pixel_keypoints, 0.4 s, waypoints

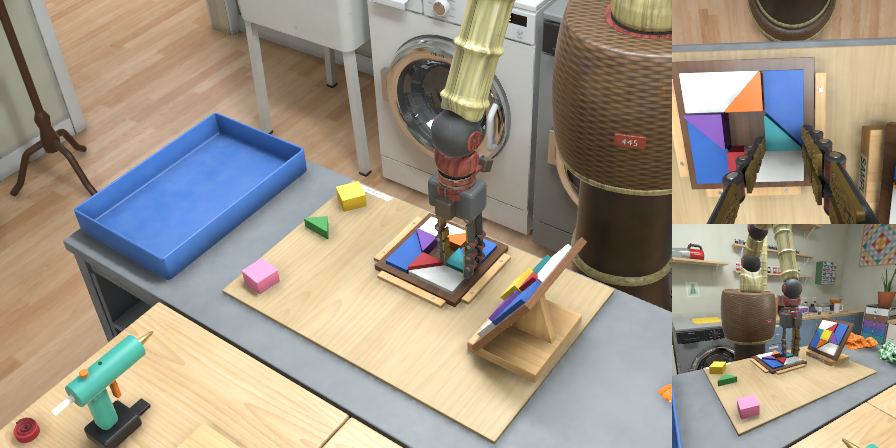R 224 62 1664, 10 76 64, 78 35 -53, 46. Camera 1194, -10 -76 -64

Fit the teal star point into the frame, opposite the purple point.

R620474501602538503639562498
